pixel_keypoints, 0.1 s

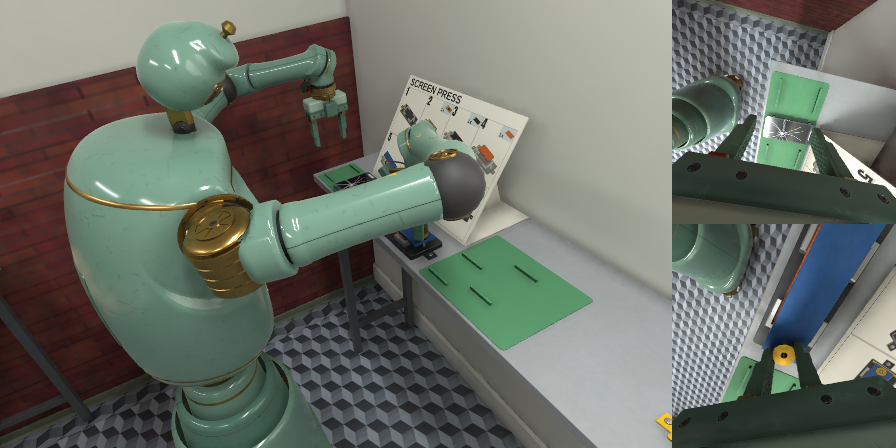R 190 14 985, 12 81 57, 40 -56 72, 27. L -16 -245 1256, 13 81 57, 89 -34 29, 71. Base. Camera 646, -13 -81 -57

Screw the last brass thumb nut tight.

R583438500577513509589503490 L487309500 B500500500
